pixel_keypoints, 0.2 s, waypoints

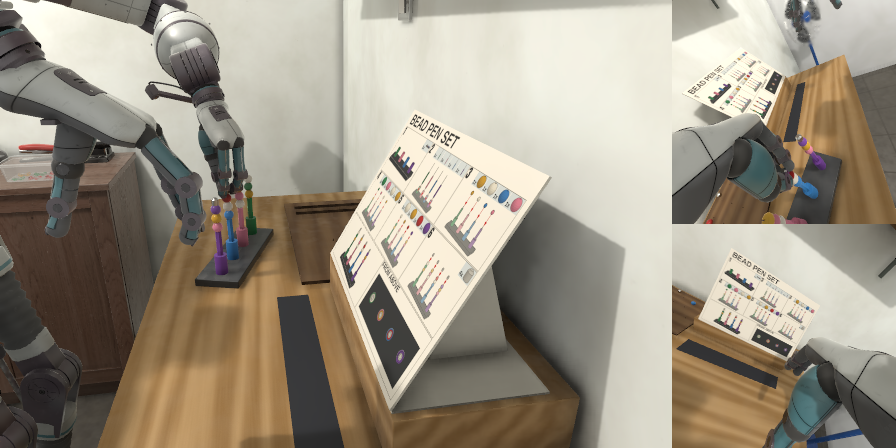R -224 -2 536, 0 93 36, 100 0 -1, 119, tips 21 -14 152, 30 130 154, 6 130 155. L -227 -78 1032, 0 92 38, -67 -28 69, 0, tips 22 -47 153, 34 -69 155, 9 -67 154. Base. Camera 482, -1 -93 -37

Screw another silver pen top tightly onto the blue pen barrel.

R269325499225496500354495500t500500500i500500500 L384354502389440499390443500t501491497i498506498m500504498 B500500500
